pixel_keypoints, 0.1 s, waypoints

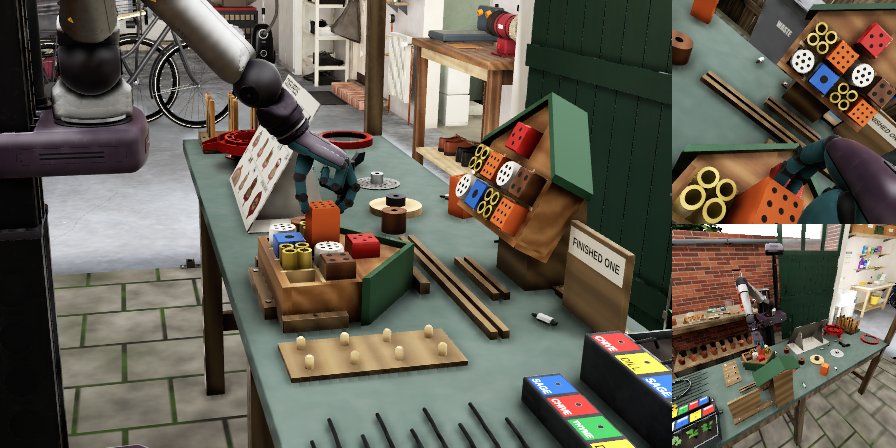R -21 -33 1433, -2 95 30, 97 -5 24, 43, tips 14 17 124, 24 74 125, 6 75 125, -10 43 56, -22 42 51. Base. Camera 561, 2 -95 -31

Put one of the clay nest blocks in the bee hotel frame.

R488381504472486505500483502t501523495i499489498m499489497r500500500l500500500 B500500500
